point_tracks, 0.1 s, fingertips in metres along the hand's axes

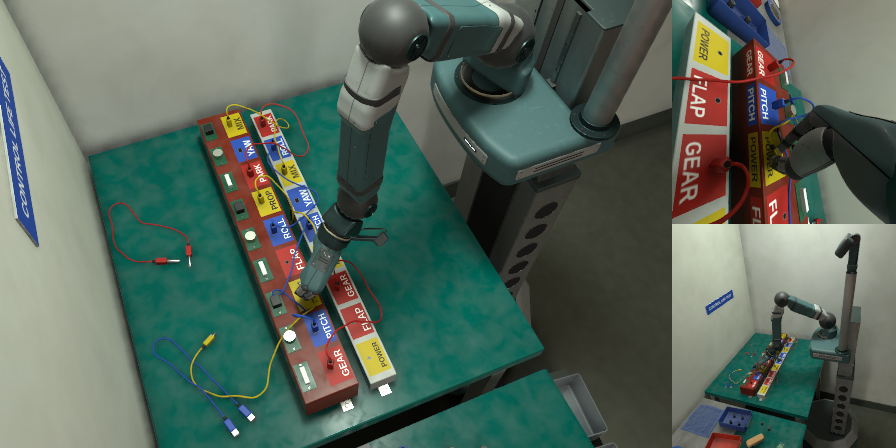R -60 132 1280, -31 42 85, -42 75 -52, 1, tips 16 35 124, 16 58 126, 7 44 66. Base. Camera 1226, 0 -55 -83
0: (323.3, 267.0, 1.178)
1: (307.9, 283.9, 1.286)
2: (303.4, 292.2, 1.275)
3 thumb: (0.016, 0.035, 0.124)
4 index: (0.016, 0.058, 0.126)
5 middle: (0.007, 0.044, 0.066)
base: (0.000, 0.000, 0.000)

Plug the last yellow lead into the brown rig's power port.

0: (330.8, 269.0, 1.186)
1: (308.4, 284.5, 1.290)
2: (305.2, 292.8, 1.279)
3 thumb: (0.015, 0.040, 0.123)
4 index: (0.017, 0.052, 0.124)
5 middle: (0.006, 0.044, 0.065)
